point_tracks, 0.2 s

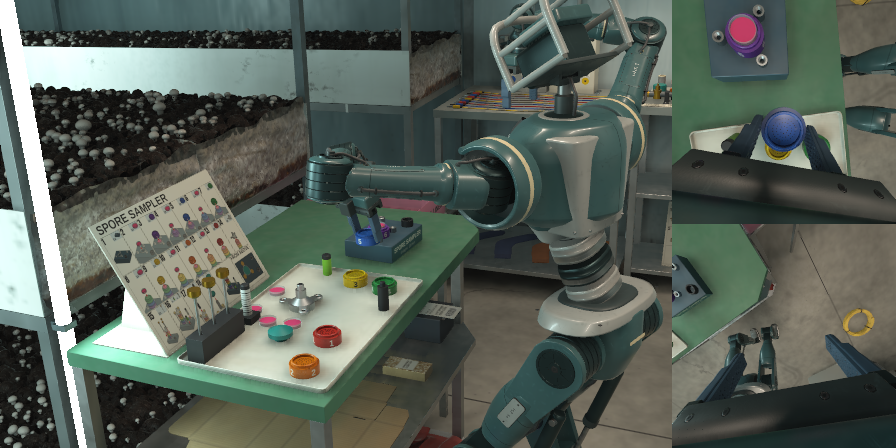R 478 -325 2152, 6 94 34, 72 -27 64, 110. L 74 20 1950, 28 81 52, 70 20 -69, 57. Base. Camera 1653, -6 -94 -34
0: (520.1, 51.2, 2.111)
1: (504.6, 102.4, 2.110)
2: (533.4, 93.6, 2.193)
10: (352.8, 189.3, 1.888)
11: (378.5, 235.1, 1.924)
12: (354.7, 228.2, 1.977)
base: (0.000, 0.000, 0.000)

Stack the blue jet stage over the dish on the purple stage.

0: (520.1, 51.3, 2.112)
1: (504.6, 102.5, 2.110)
2: (533.4, 93.7, 2.194)
10: (355.1, 180.6, 1.940)
11: (379.5, 225.2, 1.977)
12: (357.0, 218.9, 2.028)
